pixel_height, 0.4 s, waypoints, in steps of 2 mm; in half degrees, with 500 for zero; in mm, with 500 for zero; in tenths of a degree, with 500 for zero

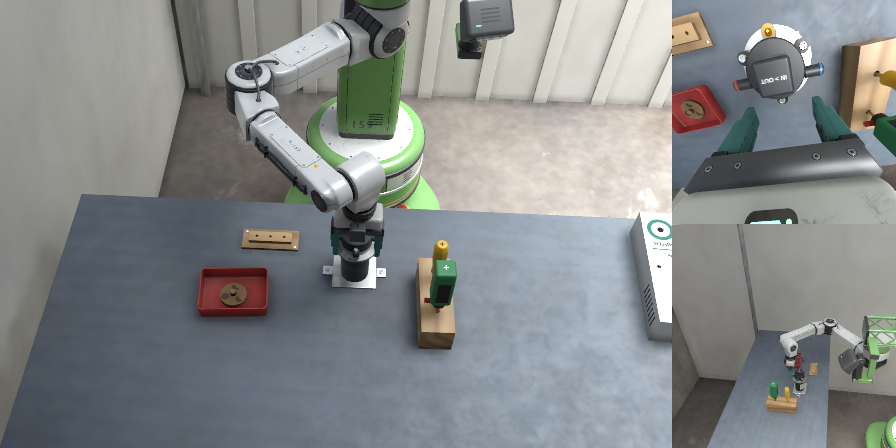R 66 1320 985, 0 100 0, 100 0 -5, 76. Base. Camera 2344, 1 78 62, 100 -2 0

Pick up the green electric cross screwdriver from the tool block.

R360248531498553490500 B500500500
